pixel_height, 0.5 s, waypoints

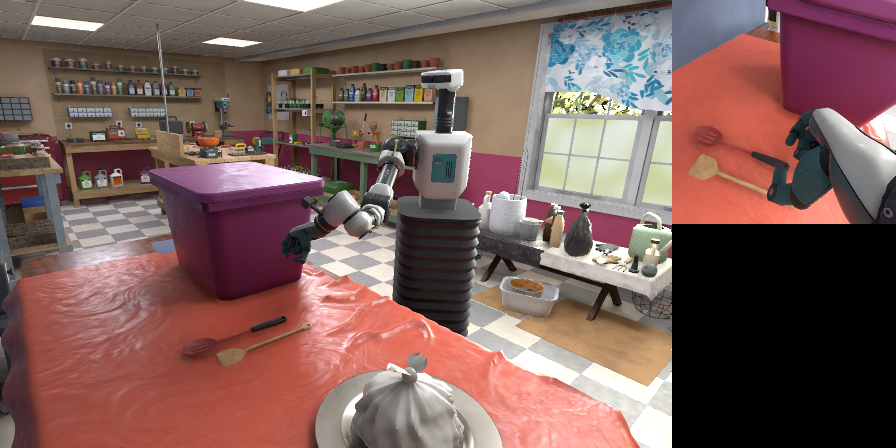R -125 427 1082, -36 89 -28, -63 0 78, 19, tips 17 23 106, 17 70 108, 6 43 74, -10 40 66, -22 39 59. Camera 661, 0 28 96, 100 -1 0

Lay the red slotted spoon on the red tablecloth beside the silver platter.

R289271201500500500499t500500500i500500500m501500500r500500500l500500500
